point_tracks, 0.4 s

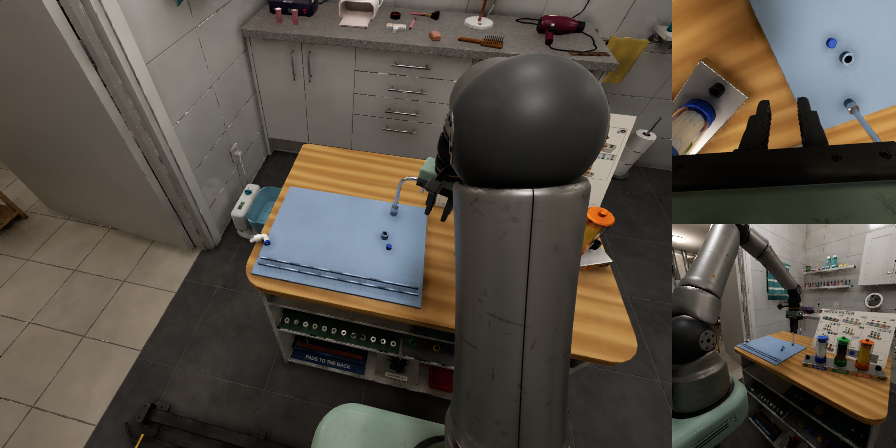R 227 -27 741, 0 64 77, -84 -41 35, 27. Base. Camera 713, 0 -64 -77
0: (449.9, 170.4, 0.649)
1: (445.8, 215.3, 0.733)
2: (426.1, 207.1, 0.749)
base: (0.000, 0.000, 0.000)

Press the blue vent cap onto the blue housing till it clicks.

0: (406.6, 187.9, 0.695)
1: (407.3, 228.4, 0.779)
2: (389.5, 220.3, 0.795)
